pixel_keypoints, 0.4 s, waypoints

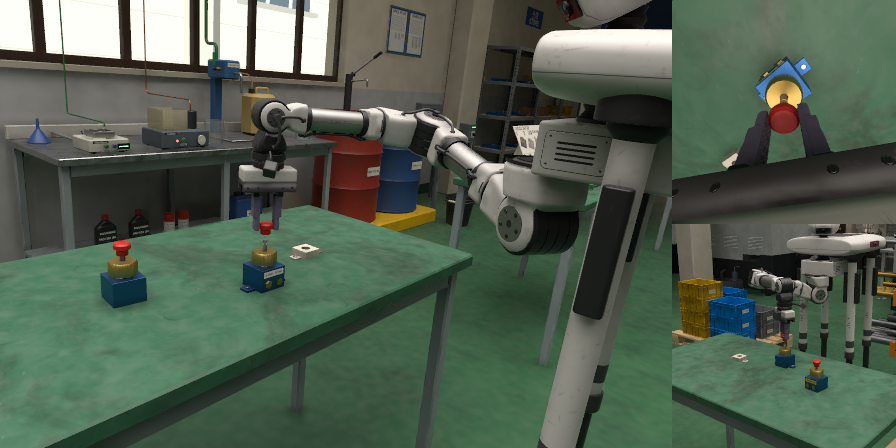R -147 0 1064, -8 96 28, -92 3 -39, 31. Base. Camera 446, 8 -96 -28

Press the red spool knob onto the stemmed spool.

R432430506434512500425513511 B500500500
